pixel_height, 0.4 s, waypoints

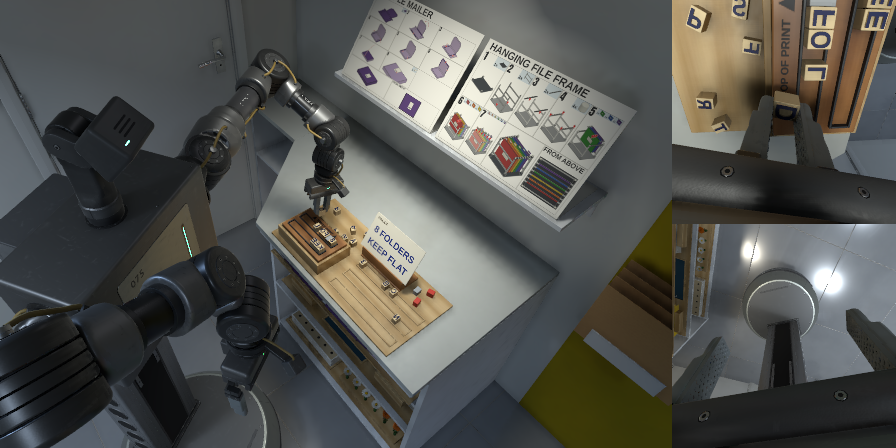R -110 789 373, 0 100 0, -33 0 -94, 110. L -13 1102 1085, -9 99 -5, -89 -10 -45, 21. Camera 1223, 2 73 68, 100 -3 0

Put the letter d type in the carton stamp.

R256375434500500500500 L312214113498476502495
